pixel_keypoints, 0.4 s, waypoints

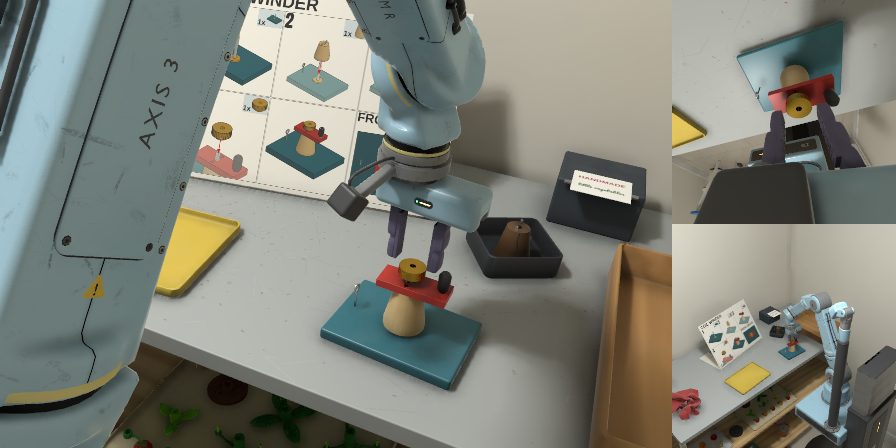R 67 23 656, -7 85 52, 85 33 -42, 33. Base. Camera 1287, 7 -85 -52

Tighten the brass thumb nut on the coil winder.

R579380480539546452587536511 B500501500
